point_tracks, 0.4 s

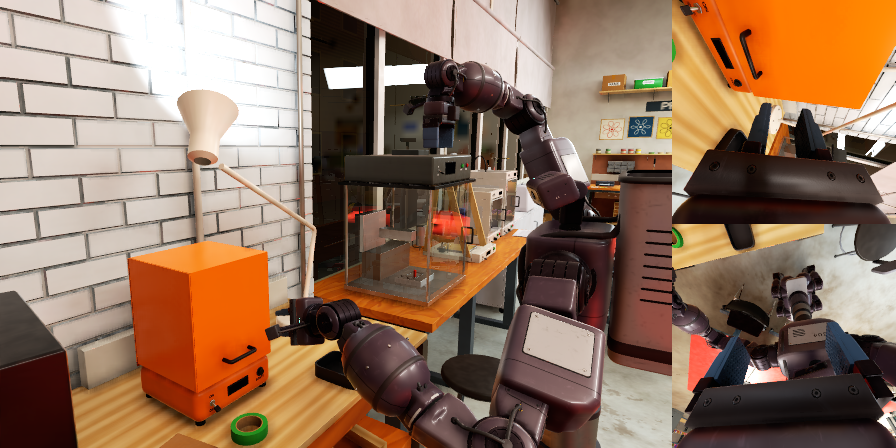R 272 -214 1140, 0 98 17, 57 -14 81, 94. L -112 220 956, -68 20 71, -5 -97 23, 32. Camera 632, 0 -98 -17
0: (439.4, 95.4, 1.119)
1: (429.1, 142.1, 1.094)
2: (445.5, 142.5, 1.186)
10: (319.8, 319.3, 0.871)
11: (284.2, 310.0, 0.962)
12: (284.8, 333.7, 0.950)

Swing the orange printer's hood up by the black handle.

0: (439.4, 95.4, 1.119)
1: (429.1, 142.1, 1.094)
2: (445.4, 142.5, 1.186)
10: (306.3, 353.9, 0.911)
11: (265.1, 340.9, 0.983)
12: (269.1, 363.1, 0.983)
